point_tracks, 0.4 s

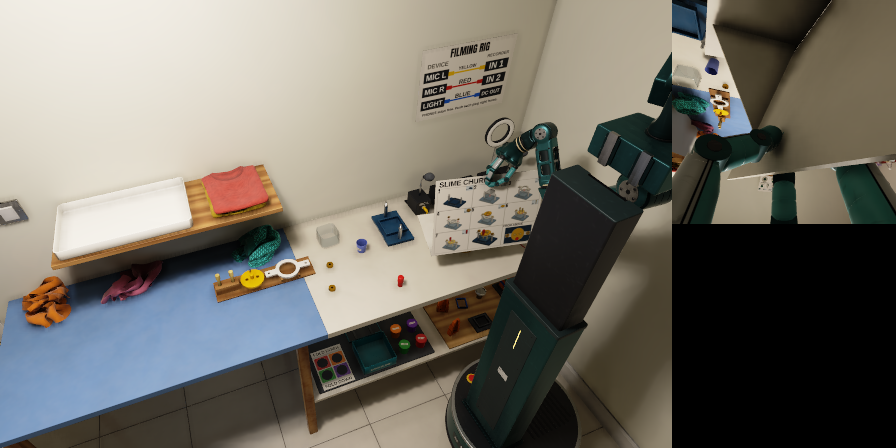R 546 -149 1662, -55 79 25, 24 44 -87, 0, tips 0 -11 152, 6 4 152, -4 2 151. Base. Camera 2196, -2 -73 -68
0: (510.0, 153.0, 1.632)
1: (486.8, 180.1, 1.671)
2: (489.7, 182.1, 1.653)
3: (0.000, -0.011, 0.152)
4: (0.006, 0.004, 0.152)
5: (-0.004, 0.002, 0.151)
base: (0.000, 0.000, 0.000)

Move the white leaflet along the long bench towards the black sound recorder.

0: (525.0, 156.7, 1.671)
1: (499.5, 181.1, 1.724)
2: (506.3, 186.1, 1.682)
3: (0.000, 0.014, 0.137)
4: (-0.022, -0.012, 0.127)
5: (0.024, -0.013, 0.126)
